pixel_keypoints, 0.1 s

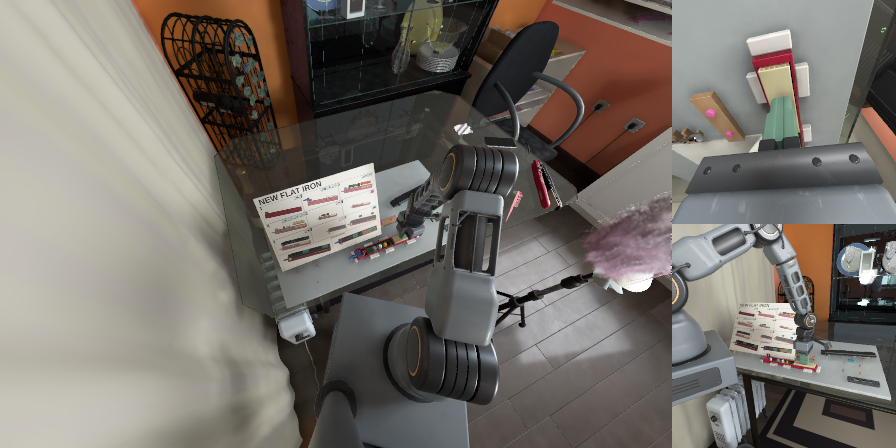R 268 41 895, -2 54 84, 38 78 -49, 0. Base. Head 12 58. Camera 828, 0 -53 -85

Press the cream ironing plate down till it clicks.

R576489504 B500500500
